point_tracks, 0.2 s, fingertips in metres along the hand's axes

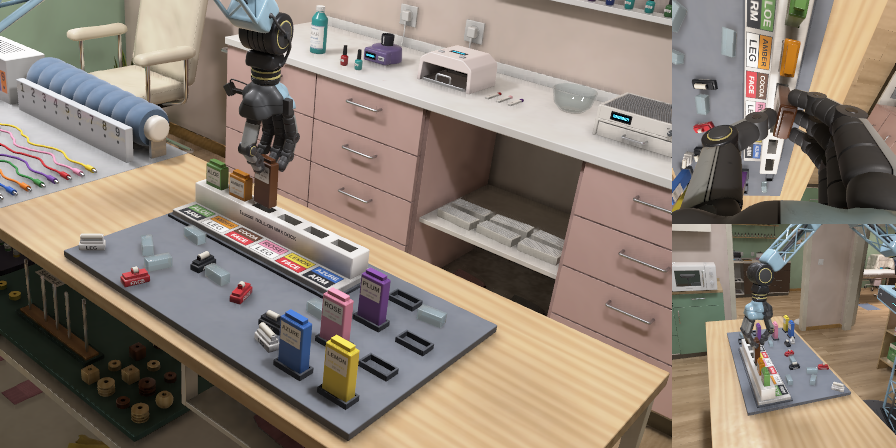R -149 -135 1714, -5 86 50, 57 -39 73, 19, tips 0 -21 175, 30 13 176, 0 22 179, -30 17 177. Camera 1692, 8 -89 -44
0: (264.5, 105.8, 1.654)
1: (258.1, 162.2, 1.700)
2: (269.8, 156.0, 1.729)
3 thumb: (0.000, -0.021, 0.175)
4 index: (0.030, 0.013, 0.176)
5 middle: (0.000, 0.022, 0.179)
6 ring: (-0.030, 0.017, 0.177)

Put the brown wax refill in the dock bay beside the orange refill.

0: (265.3, 110.9, 1.657)
1: (260.5, 165.7, 1.709)
2: (267.3, 161.7, 1.728)
3 thumb: (0.000, -0.010, 0.172)
4 index: (0.030, 0.014, 0.176)
5 middle: (0.000, 0.007, 0.174)
6 ring: (-0.030, 0.013, 0.175)
